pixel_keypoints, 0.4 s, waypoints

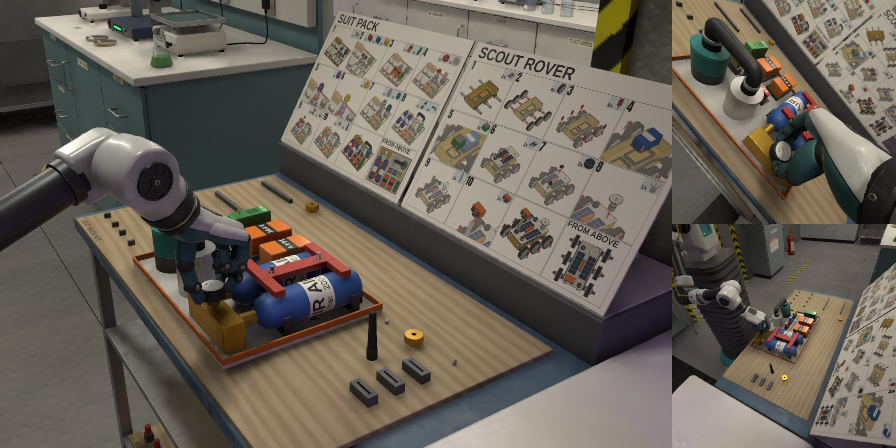R -164 84 947, 0 91 41, 62 -32 71, 29, tips 14 24 124, 24 68 126, 6 68 125, -10 41 60, -21 40 55. Base. Camera 535, 0 -91 -42

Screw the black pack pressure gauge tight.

R368468500363593518388592483t503518495i498489497m500490496r500501497l500501497 B500500500
